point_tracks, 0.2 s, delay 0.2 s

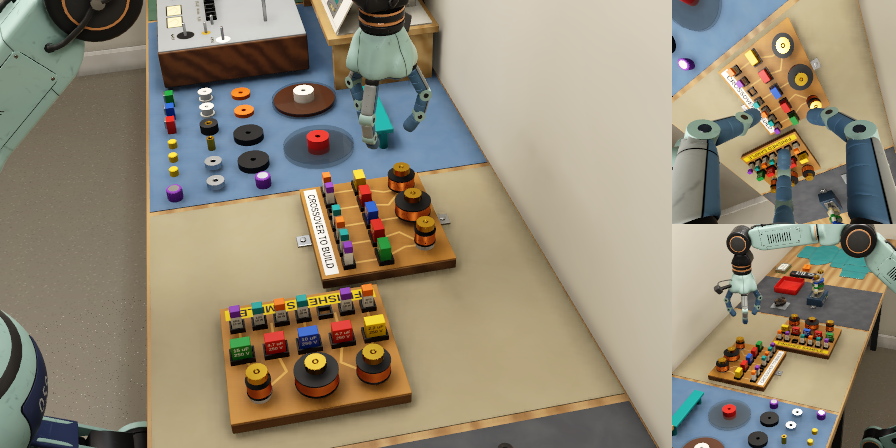R 65 -140 1135, 4 78 63, 62 47 -63, 60, tips 0 -38 147, 33 19 147, -33 19 147. Base. Camera 809, -5 -78 -63
0: (380.8, 45.7, 1.059)
1: (363.1, 112.8, 1.159)
2: (400.5, 135.1, 1.110)
3: (0.000, -0.038, 0.147)
4: (0.033, 0.019, 0.147)
5: (-0.033, 0.019, 0.147)
base: (0.000, 0.000, 0.000)

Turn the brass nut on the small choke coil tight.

0: (372.1, 42.8, 1.067)
1: (354.8, 109.5, 1.167)
2: (391.9, 131.9, 1.117)
3: (0.000, -0.038, 0.146)
4: (0.032, 0.019, 0.147)
